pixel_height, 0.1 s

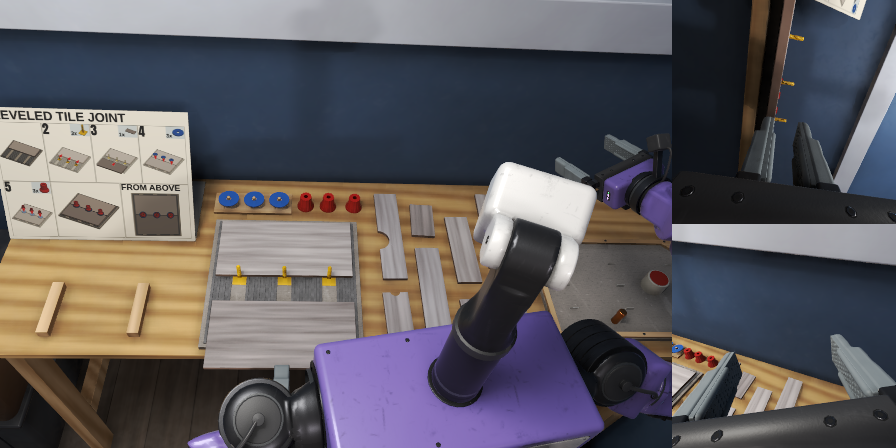R 487 655 703, -33 29 90, 89 -21 40, 94. L -44 1013 431, -2 0 100, 0 -100 0, 22. Base. Camera 1048, 5 78 62, 100 -6 0

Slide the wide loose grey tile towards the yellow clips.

R586154393 L281371035500500500500
